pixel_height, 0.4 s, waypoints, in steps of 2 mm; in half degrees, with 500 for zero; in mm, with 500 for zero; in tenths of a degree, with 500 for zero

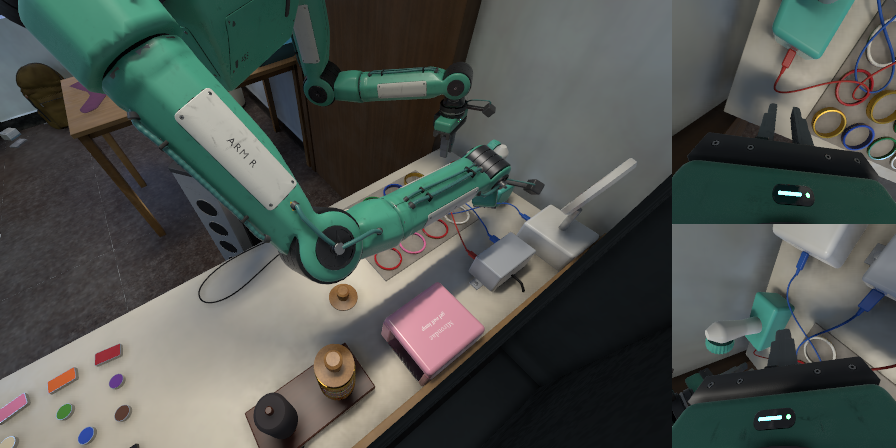R 358 568 552, 45 76 46, -18 59 -79, 0. L 303 601 759, 8 100 -6, -63 0 -78, 21. Base. Camera 1479, -4 78 63, 100 5 0

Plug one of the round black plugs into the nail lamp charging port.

R463193450487466511500 L428144440501460502500 B500500500
